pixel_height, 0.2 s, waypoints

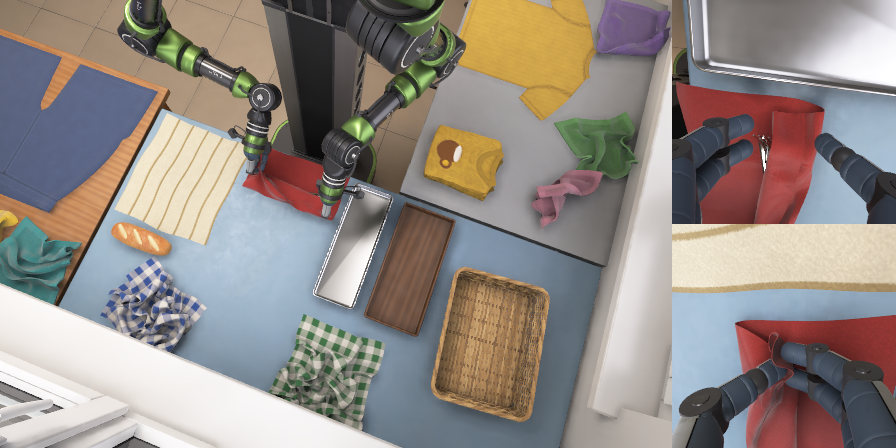R -226 1229 464, -11 95 -29, 34 31 89, 0, tips 0 -6 142, 12 6 144, -12 7 144. L -2 1192 352, -1 100 0, -32 0 -95, 50, tips 0 34 146, 12 -33 147, -12 -33 147. Base. Camera 1268, 1 97 23, 100 -1 0

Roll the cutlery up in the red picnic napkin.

R257168035488500504500t500505498i500495498m500495498 L331200076500500500501t500500500m500500500 B500500500
